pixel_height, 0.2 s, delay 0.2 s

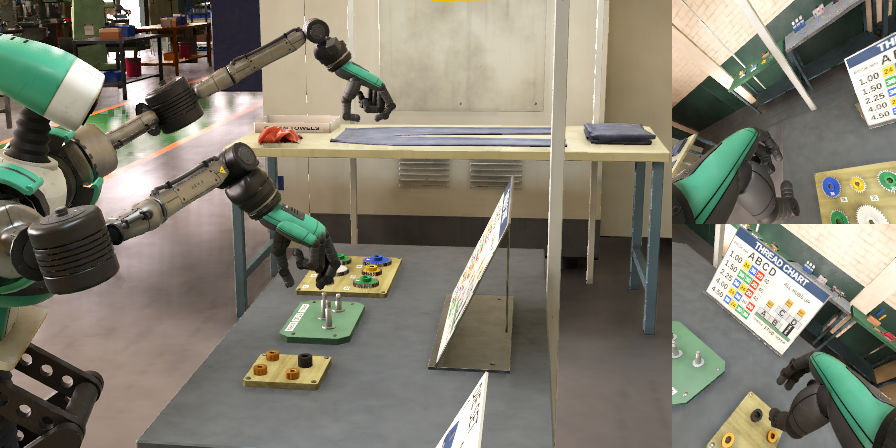R -58 464 1566, 1 99 12, 100 -1 0, 33, tips 15 23 124, 24 71 126, 6 71 125, -10 40 66, -21 39 60. L 61 301 2157, -1 100 -1, -98 -1 -17, 17, tips 16 -24 105, 17 -68 106, 6 -44 73, -10 -40 65, -21 -39 59. Camera 619, 0 23 97, 100 2 0

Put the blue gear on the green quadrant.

R305315093504502500502t500499500i500501500m500501500r500500500l500500500 L378163230500496499504t500502501i499496501m500500501r500500500l500500501
